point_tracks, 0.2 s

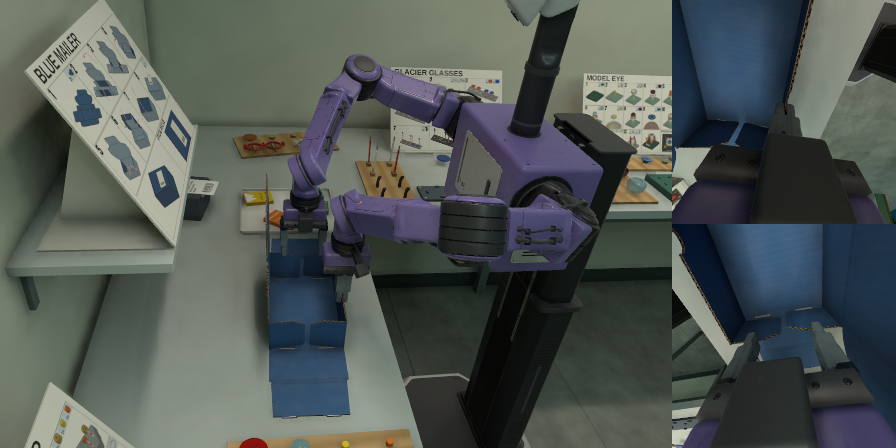R -79 58 1284, -8 83 55, -99 -1 -14, 76. L 12 151 1181, -9 84 54, 99 1 14, 2. Base. Camera 1661, 8 -84 -54
0: (304.1, 204.3, 1.218)
1: (321.7, 247.9, 1.291)
2: (280.9, 247.7, 1.277)
10: (345.9, 248.0, 1.116)
11: (345.6, 293.1, 1.183)
12: (335.4, 293.1, 1.180)
base: (0.000, 0.000, 0.000)

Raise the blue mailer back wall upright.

0: (303.0, 207.9, 1.224)
1: (321.1, 251.0, 1.296)
2: (280.4, 251.2, 1.284)
10: (344.3, 251.6, 1.121)
11: (344.0, 296.2, 1.187)
12: (334.8, 296.3, 1.185)
